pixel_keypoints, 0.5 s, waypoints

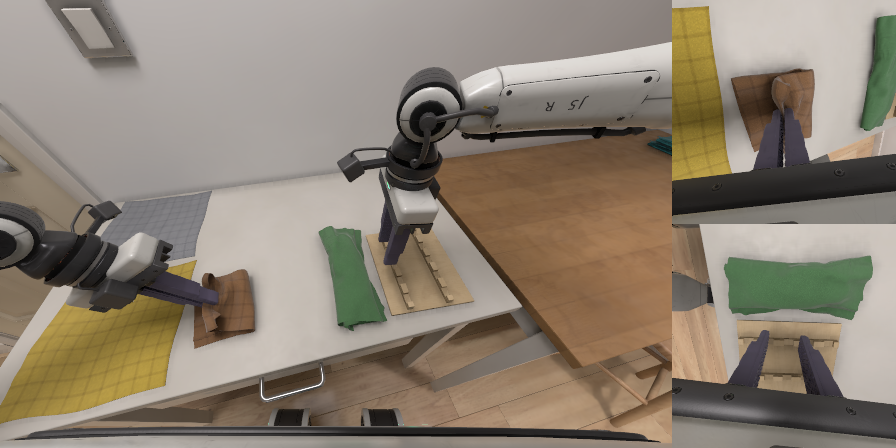R 101 45 435, 1 67 75, -5 -74 67, 43. L -242 142 424, 45 51 73, 83 -53 -15, 4. Base. Head 0 48. Camera 1260, 0 -67 -74

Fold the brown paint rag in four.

R563465500 L301593535373617527366624526 B500500500
